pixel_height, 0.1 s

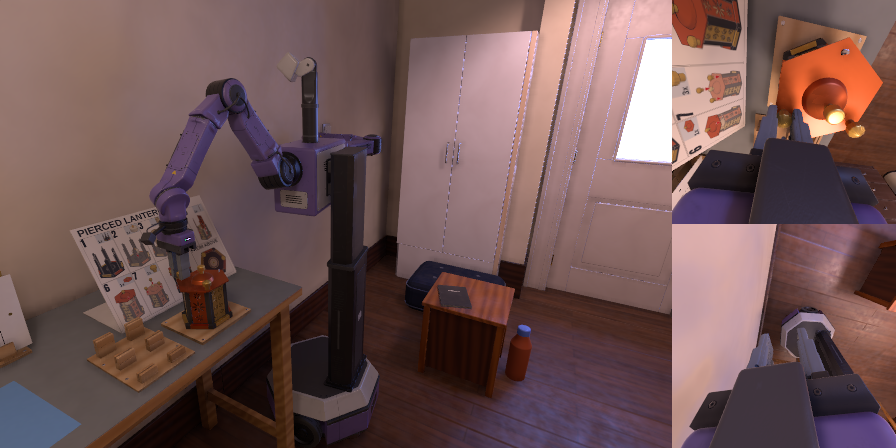R -134 435 1996, 0 100 0, 100 0 -8, 36. L -418 462 905, 0 100 0, 87 0 -50, 20. Base. Camera 607, 0 33 94, 100 -1 0

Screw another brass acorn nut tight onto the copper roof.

R310177172 L180272145500488500480 B500500500
